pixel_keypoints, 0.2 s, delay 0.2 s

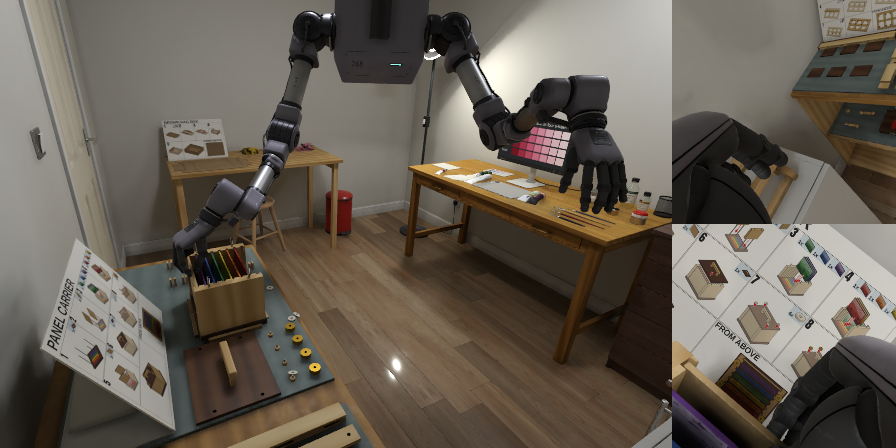R -385 125 985, -6 95 31, -81 13 -57, 0, tips 15 39 124, 21 55 125, 5 53 124, -12 43 56, -28 40 51. L 498 -57 763, -2 92 39, 10 -39 92, 96, tips 15 12 123, 26 -105 124, 5 -106 125, -16 -106 122, -40 -102 103. Base. Camera 669, 2 -92 -39

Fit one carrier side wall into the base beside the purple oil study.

R352499499361561501350564497t500499500i500502500m500502500r500500500l500500500 L754371500 B500500500
